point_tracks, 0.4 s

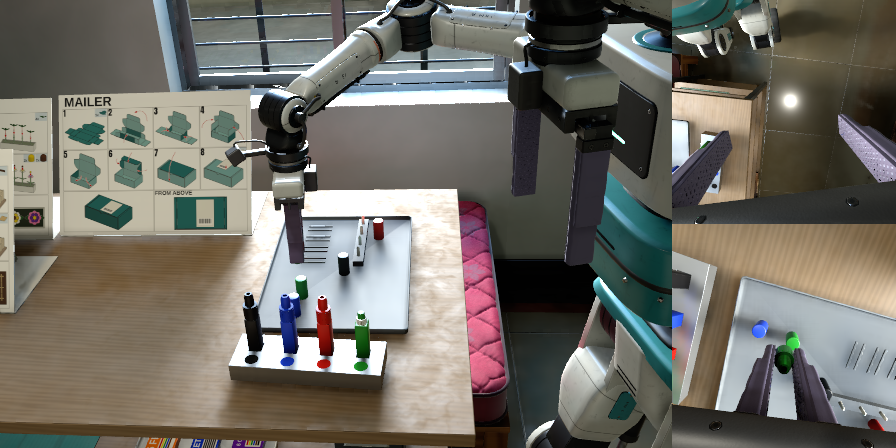R -68 47 1315, 6 86 51, -1 -51 86, 21. L 214 -9 761, 7 86 51, 16 49 -86, 128. Base. Camera 1591, -7 -86 -51
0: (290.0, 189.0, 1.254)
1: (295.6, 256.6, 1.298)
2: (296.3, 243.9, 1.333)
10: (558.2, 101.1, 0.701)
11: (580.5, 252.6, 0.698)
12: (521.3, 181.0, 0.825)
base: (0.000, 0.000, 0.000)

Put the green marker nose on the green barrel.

0: (305.9, 190.5, 1.195)
1: (313.3, 257.8, 1.247)
2: (310.0, 251.7, 1.264)
